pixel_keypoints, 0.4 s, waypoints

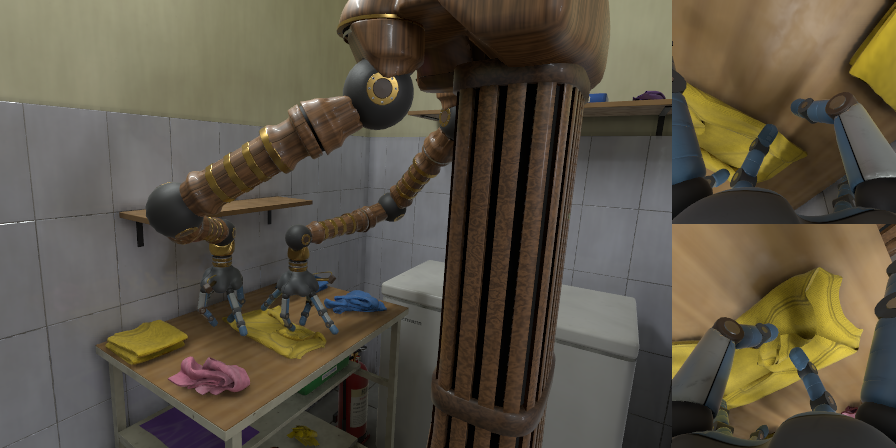R -124 319 1266, -3 98 18, -55 13 -82, 29, tips 0 -24 179, 143 0 160, 0 24 179, -146 0 157. L -359 301 1245, -5 98 20, -77 9 -63, 32, tips 0 26 179, 146 0 158, 0 -26 179, -146 0 157. Base. Camera 592, 3 -98 -17

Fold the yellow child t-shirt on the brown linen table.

R465591511468642504460647511t500504498i500500499m500493497r504500503 L386586500379643502393638497i499500500m500500500r500500500 B500500500
